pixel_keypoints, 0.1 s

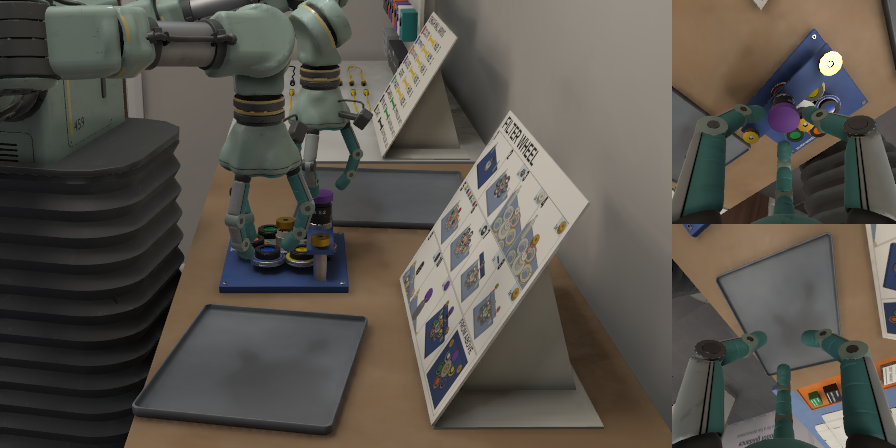R -91 19 1190, -1 94 34, 54 29 -79, 46, tips 0 -31 146, 27 16 147, -27 15 146. L -25 -64 1493, -1 94 34, -25 33 -91, 49, tips 0 32 146, 28 -16 146, -28 -16 146. Base. Camera 573, 1 -94 -33

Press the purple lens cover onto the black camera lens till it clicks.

R423380500413510500438534500t500501500i500500500m500500500 L484287487477413485490394489t500499500i500500501m499499501 B500500500
